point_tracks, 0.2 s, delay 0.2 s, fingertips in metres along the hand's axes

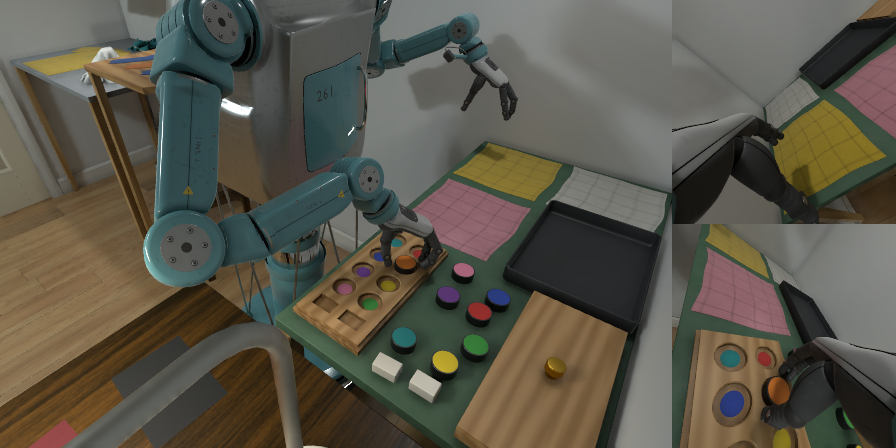R 136 69 764, 0 80 60, 100 -5 7, 52, tips 15 13 124, 21 81 126, 4 80 125. L 411 -310 1084, 0 80 60, -84 -32 43, 96, tips 15 12 123, 21 -106 124, 4 -106 125. Base. Camera 552, -1 -80 -60
0: (412.1, 207.4, 0.692)
1: (386.6, 259.6, 0.762)
2: (423.3, 257.4, 0.767)
3 thumb: (0.015, 0.013, 0.124)
4 index: (0.021, 0.081, 0.126)
5 middle: (0.004, 0.080, 0.125)
10: (495.1, 64.7, 1.012)
11: (463.8, 106.1, 1.109)
12: (506.3, 114.4, 1.059)
13 thumb: (0.015, 0.012, 0.123)
14 index: (0.021, -0.106, 0.124)
15 middle: (0.004, -0.106, 0.125)
base: (0.000, 0.000, 0.000)

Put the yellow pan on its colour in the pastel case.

0: (415.8, 194.7, 0.666)
1: (389.1, 250.0, 0.735)
2: (427.2, 247.9, 0.739)
